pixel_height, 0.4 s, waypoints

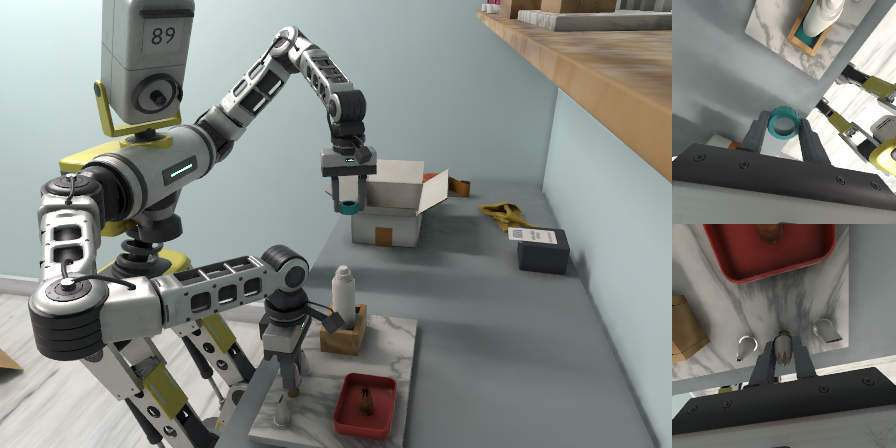R -88 577 658, 0 100 0, -23 0 -97, 24. L 19 393 971, 0 100 0, -100 0 -9, 41. Base. Camera 632, -1 41 91, 100 2 0

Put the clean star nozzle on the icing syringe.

R312290184500500500476 L348204239500500500460 B500500500
